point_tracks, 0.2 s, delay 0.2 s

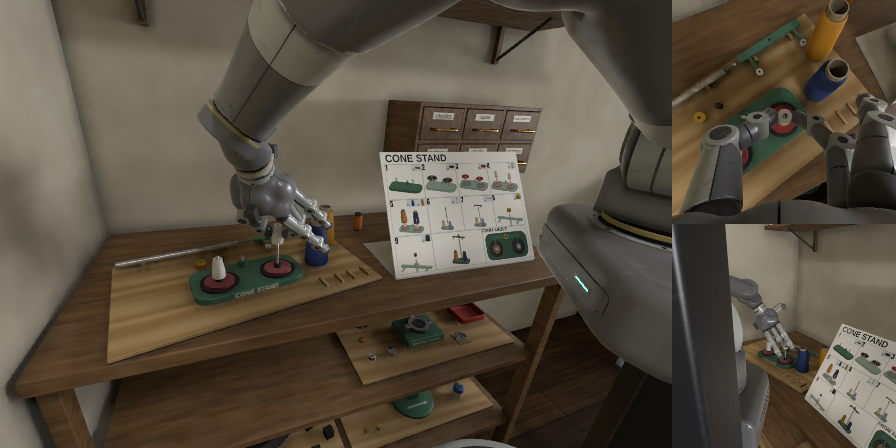R -124 13 663, 3 55 83, 99 10 -10, 16, tips 0 -20 175, 30 101 174, 0 19 178, -30 107 171. Base. Camera 1170, 5 -92 -38
0: (263.0, 192.9, 0.563)
1: (267.1, 228.6, 0.665)
2: (283.8, 230.3, 0.661)
3: (0.000, -0.020, 0.175)
4: (0.030, 0.101, 0.174)
5: (0.000, 0.019, 0.178)
6: (-0.030, 0.107, 0.171)
base: (0.000, 0.000, 0.000)

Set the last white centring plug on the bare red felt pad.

0: (263.3, 196.9, 0.567)
1: (270.7, 232.2, 0.667)
2: (280.5, 233.2, 0.665)
3: (0.000, -0.009, 0.172)
5: (0.000, 0.003, 0.172)
